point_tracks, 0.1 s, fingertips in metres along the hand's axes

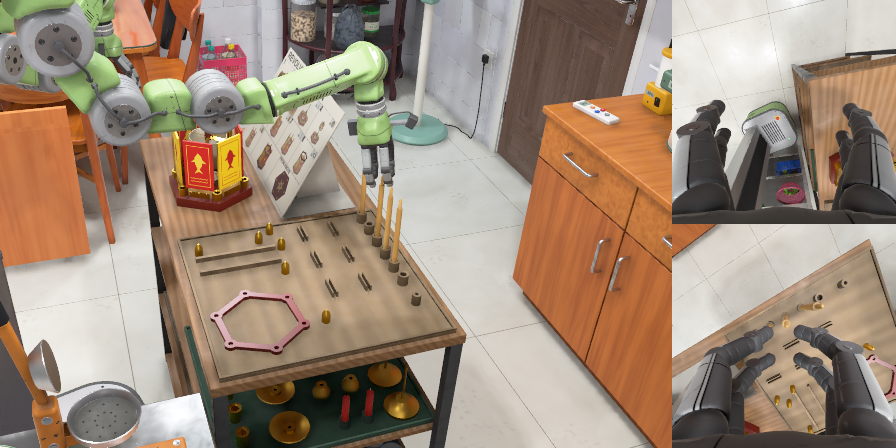R 97 -101 1624, 16 84 52, -16 54 -82, 22, tips 18 -19 147, 18 19 147, -18 19 147, -18 -19 147. L -604 -364 2043, -4 83 55, 99 -3 13, 126, tips 18 74 147, 18 -74 147, -18 -74 147, -18 74 147. Base. Camera 1028, 4 -83 -56
0: (373.0, 124.1, 1.561)
1: (381.6, 170.5, 1.641)
2: (379.5, 180.3, 1.607)
3 thumb: (0.018, -0.019, 0.147)
4 index: (0.018, 0.019, 0.147)
5 middle: (-0.018, 0.019, 0.147)
6 ring: (-0.018, -0.019, 0.147)
10: (102.5, 43.0, 1.976)
11: (136.2, 86.0, 2.052)
12: (79.8, 86.7, 2.033)
13 thumb: (0.018, 0.074, 0.147)
14 index: (0.018, -0.074, 0.147)
15 middle: (-0.018, -0.074, 0.147)
16 ring: (-0.018, 0.074, 0.147)
base: (0.000, 0.000, 0.000)

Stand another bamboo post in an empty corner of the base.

0: (375.0, 127.5, 1.561)
1: (384.0, 173.7, 1.641)
2: (381.7, 183.6, 1.607)
3 thumb: (0.018, -0.020, 0.146)
5 middle: (-0.018, 0.019, 0.146)
10: (102.2, 43.0, 1.976)
11: (135.9, 86.1, 2.052)
12: (79.5, 86.7, 2.033)
